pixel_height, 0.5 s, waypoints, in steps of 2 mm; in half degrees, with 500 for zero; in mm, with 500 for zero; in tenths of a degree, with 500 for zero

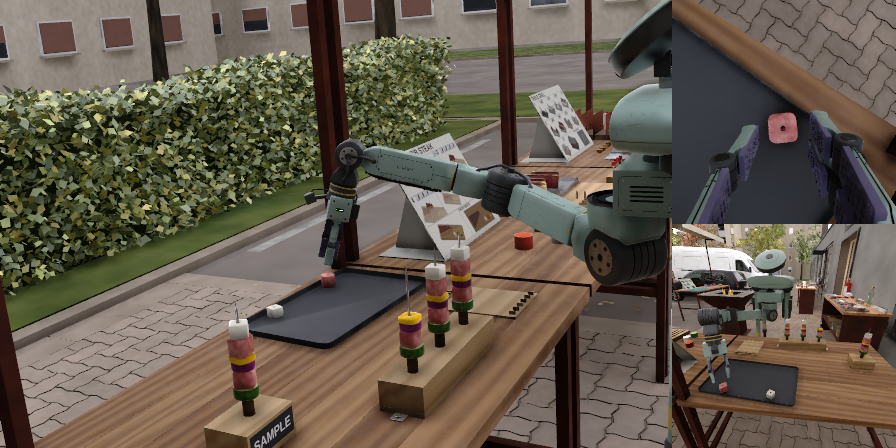R -65 534 1837, -29 96 -1, -2 0 100, 43. Base. Camera 1437, -2 24 97, 100 9 0

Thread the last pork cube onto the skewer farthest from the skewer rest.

R329273427500489500500 B500500500
